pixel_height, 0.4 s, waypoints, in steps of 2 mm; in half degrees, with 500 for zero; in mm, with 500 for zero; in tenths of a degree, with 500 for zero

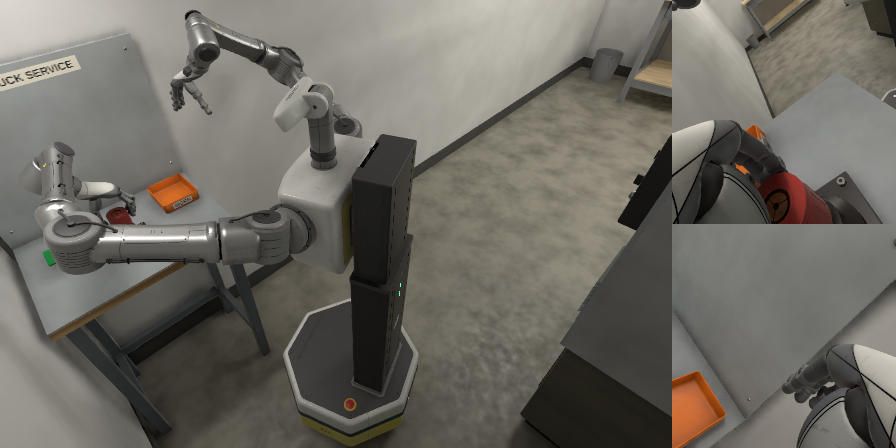R -492 562 1169, 0 100 0, -91 0 41, 104, tips 9 -10 133, 25 112 135, 7 113 135, -11 113 131. L -700 763 875, -1 100 1, -72 0 -70, 62, tips 12 -12 134, 25 -90 135, 7 -90 135, -11 -90 131. Base. Camera 1751, -3 68 73, 100 4 0

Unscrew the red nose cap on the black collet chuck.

R191108595500500500500 L118216494498599499501t500500500i500500500m500500500r500500500 B500500500
